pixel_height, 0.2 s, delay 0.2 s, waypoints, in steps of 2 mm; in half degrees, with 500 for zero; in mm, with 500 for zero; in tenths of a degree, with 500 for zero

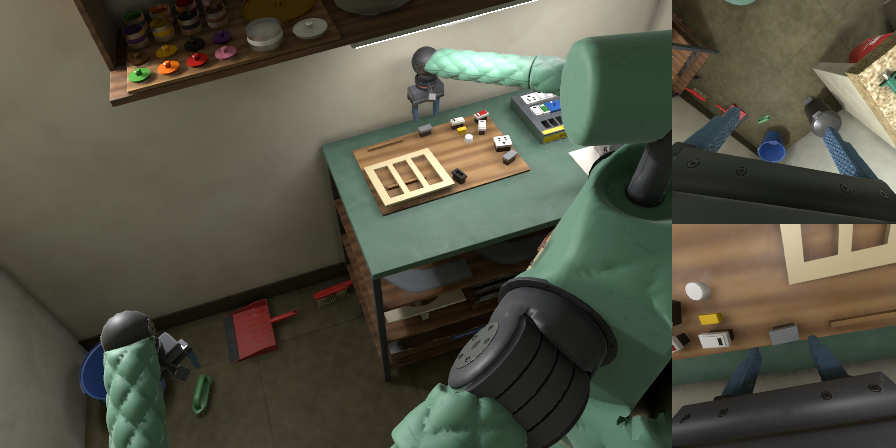R 160 1160 1431, 0 100 0, -94 0 -34, 62. L -457 983 440, 0 100 0, -65 0 -76, 110. Base. Camera 2076, -9 76 64, 99 12 0

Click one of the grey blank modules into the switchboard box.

R425116454500500500500 L172384547500500500500 B500500500
